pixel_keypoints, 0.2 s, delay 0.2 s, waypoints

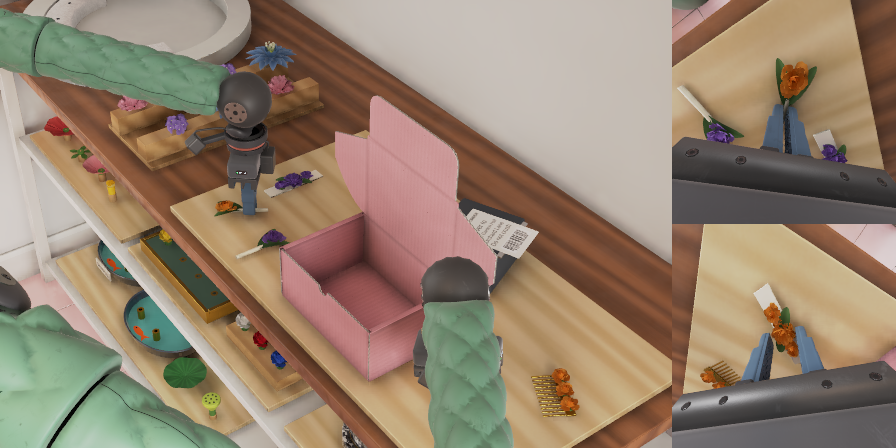R 169 250 1484, 10 80 60, -96 -7 26, 29. L -146 -32 1854, -1 79 61, 9 -61 79, 5. Base. Camera 1945, 0 -79 -61

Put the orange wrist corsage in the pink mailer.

R620677501639777501606771500 L409385500415464502411480499 B500500499
